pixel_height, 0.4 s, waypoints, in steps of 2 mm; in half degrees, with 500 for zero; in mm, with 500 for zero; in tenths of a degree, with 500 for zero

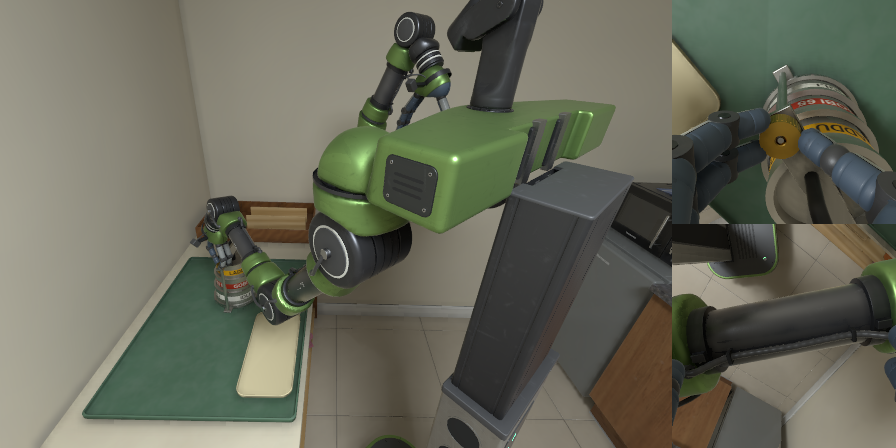R 233 183 843, 0 100 0, -66 0 75, 126, tips 0 -75 146, 12 74 147, -12 74 147. L -373 652 905, 0 100 0, -78 0 63, 18, tips 0 18 145, 12 -17 146, -12 -18 146. Base. Camera 1697, 2 48 88, 100 -3 0

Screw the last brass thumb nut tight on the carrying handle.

R424131757i500500500 L219261522500498500498t500500500i500500500m500500500 B500500500
